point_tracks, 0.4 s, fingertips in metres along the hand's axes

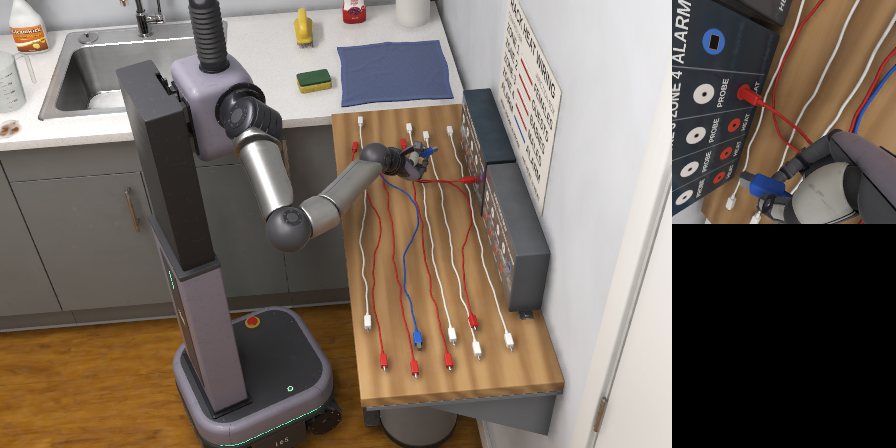R 211 -167 1966, 48 -58 66, 30 81 50, 5, tips 13 28 104, 13 52 105, 6 38 53, -9 36 47. Base. Camera 1328, -5 -73 -68
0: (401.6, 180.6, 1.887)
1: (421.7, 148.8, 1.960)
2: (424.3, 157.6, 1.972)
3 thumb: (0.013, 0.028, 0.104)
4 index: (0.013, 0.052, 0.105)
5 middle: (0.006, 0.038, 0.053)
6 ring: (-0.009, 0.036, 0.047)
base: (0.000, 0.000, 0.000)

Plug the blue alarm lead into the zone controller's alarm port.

0: (414.2, 200.4, 1.841)
1: (445.0, 170.0, 1.900)
2: (444.8, 176.8, 1.913)
3 thumb: (0.014, 0.043, 0.099)
4 index: (0.015, 0.037, 0.100)
6 ring: (-0.009, 0.035, 0.048)
